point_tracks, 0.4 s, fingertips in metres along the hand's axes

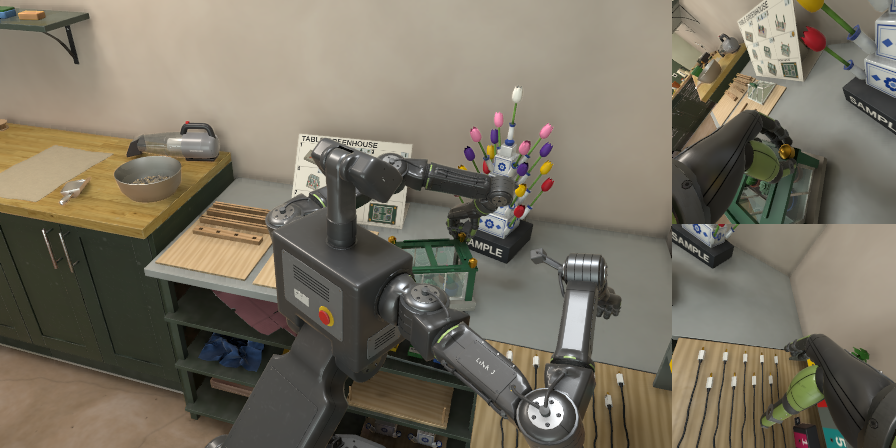R 524 209 1189, 1 85 53, 74 -36 57, 96, tips 15 -12 123, 21 106 124, 4 106 125, -13 107 122, -28 104 102. L 373 35 1638, 1 85 53, 70 37 -61, 20, tips 15 -30 125, 24 -64 125, 6 -64 125, -10 -40 66, -21 -39 59. Base. Camera 1065, -1 -85 -53
0: (593.6, 275.9, 1.125)
1: (566.7, 333.6, 1.156)
2: (593.3, 308.6, 1.222)
3 thumb: (0.015, -0.012, 0.123)
4 index: (0.021, 0.106, 0.124)
5 middle: (0.004, 0.106, 0.125)
6 ring: (-0.013, 0.107, 0.122)
7 little: (-0.028, 0.104, 0.102)
10: (466.1, 199.4, 1.574)
11: (467.2, 237.4, 1.626)
12: (455.9, 232.3, 1.650)
13 thumb: (0.015, -0.030, 0.125)
14 index: (0.024, -0.064, 0.125)
15 middle: (0.006, -0.064, 0.125)
16 ring: (-0.010, -0.040, 0.066)
17 little: (-0.021, -0.039, 0.059)
base: (0.000, 0.000, 0.000)

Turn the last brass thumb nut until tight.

0: (593.2, 275.6, 1.126)
1: (566.3, 333.3, 1.156)
2: (593.0, 308.4, 1.222)
10: (465.5, 199.0, 1.574)
11: (461.6, 236.7, 1.628)
12: (460.6, 232.3, 1.648)
13 thumb: (0.016, -0.036, 0.123)
14 index: (0.023, -0.061, 0.124)
15 middle: (0.006, -0.062, 0.125)
16 ring: (-0.010, -0.040, 0.063)
17 little: (-0.021, -0.039, 0.057)
